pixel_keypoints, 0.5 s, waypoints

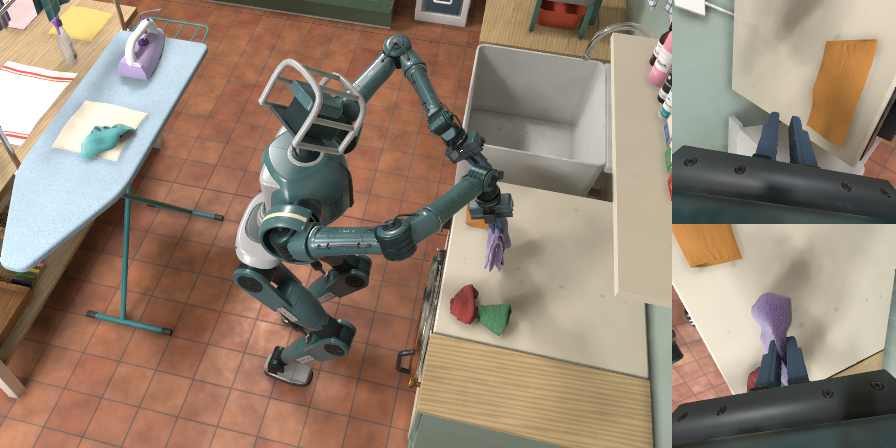R 449 15 1828, 36 64 68, 91 -6 -42, 9. L 451 -169 1993, 70 60 38, -64 29 71, 14. Base. Camera 2458, 0 -61 -79

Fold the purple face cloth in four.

R651464500655507499663506501 B500500500
